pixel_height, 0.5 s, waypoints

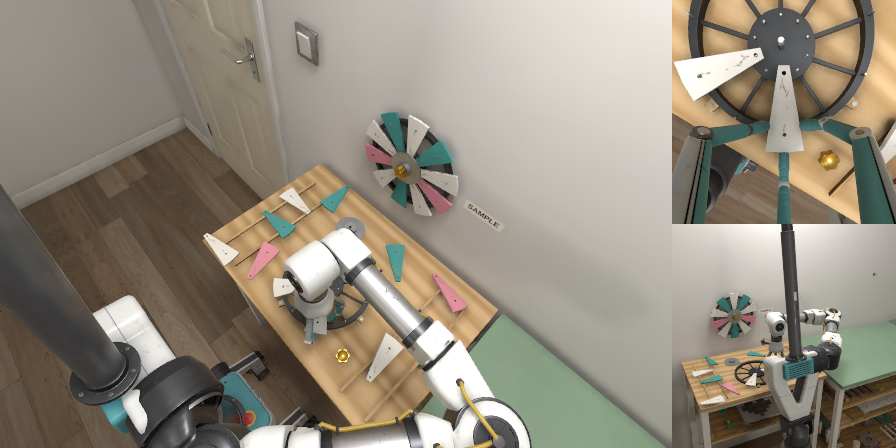R -42 830 266, 0 100 0, 74 0 -67, 46, tips 0 -28 199, 26 15 199, -25 15 199. Camera 867, 0 83 56, 100 -1 0

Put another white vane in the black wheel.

R315322035497500500485t500509498i489492497m510495497
